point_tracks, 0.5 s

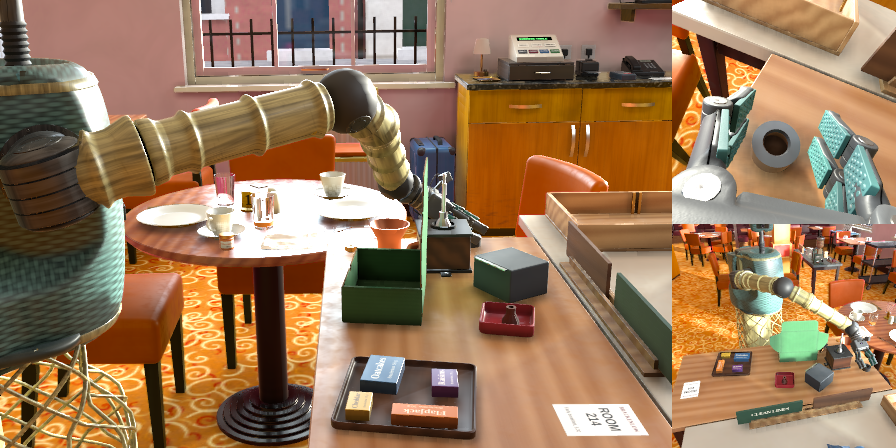R 334 11 1906, 84 49 24, 11 29 -95, 66. Base. Camera 1408, -2 -96 -29
0: (432.0, 203.2, 1.878)
1: (467.2, 222.3, 1.947)
2: (476.8, 232.6, 1.865)
base: (0.000, 0.000, 0.000)

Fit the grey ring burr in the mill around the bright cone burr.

0: (431.9, 205.2, 1.879)
1: (468.5, 225.9, 1.935)
2: (475.0, 232.8, 1.880)
